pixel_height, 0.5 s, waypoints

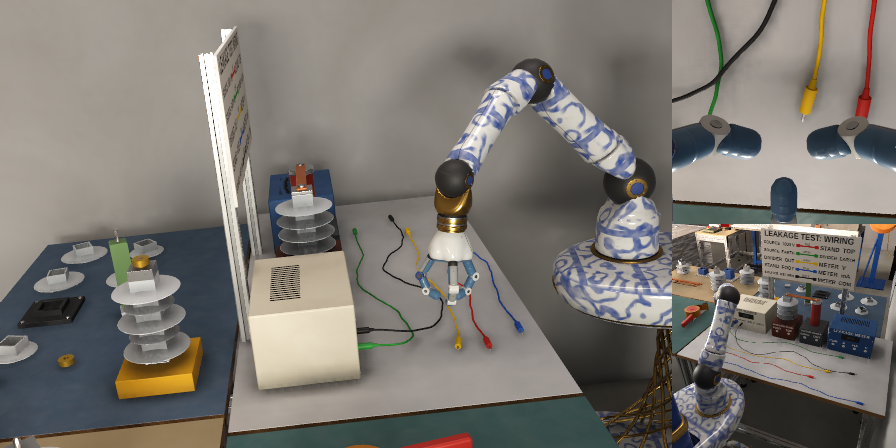R 164 689 1383, -11 99 -12, 86 3 -50, 33, tips 0 -25 133, 21 12 132, -22 12 132. Base. Camera 787, -3 34 94, 100 9 0

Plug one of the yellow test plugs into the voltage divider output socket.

R475320059516460490501t500500500i500500500m500500500 B500500500
